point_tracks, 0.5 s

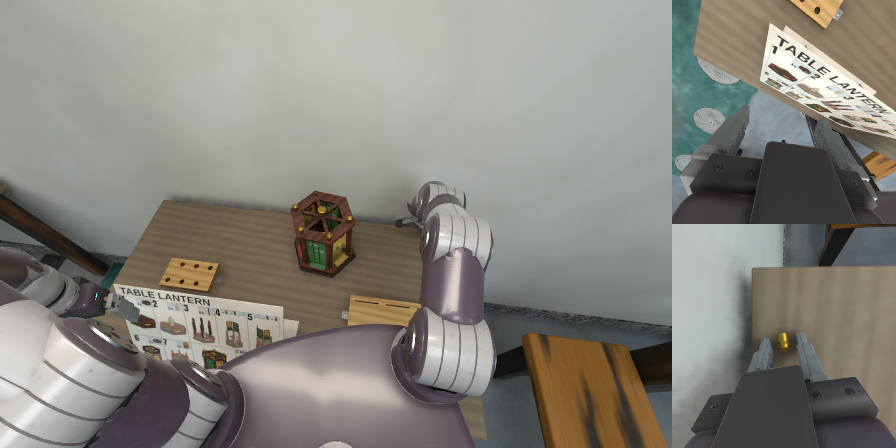R 353 50 1050, 42 48 77, 6 83 -56, 36. L -480 200 600, 1 57 82, 98 -17 11, 94. Base. Camera 920, 0 -56 -83
0: (425.3, 220.6, 0.958)
1: (429.4, 230.3, 1.066)
2: (433.2, 243.3, 1.034)
10: (60.4, 298.4, 0.501)
11: (134.7, 312.9, 0.607)
12: (76.7, 324.3, 0.594)
base: (0.000, 0.000, 0.000)

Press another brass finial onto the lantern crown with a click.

0: (425.0, 221.2, 0.961)
1: (430.3, 234.8, 1.058)
2: (431.6, 239.5, 1.047)
10: (60.2, 298.6, 0.501)
11: (134.6, 313.0, 0.606)
12: (76.5, 324.5, 0.594)
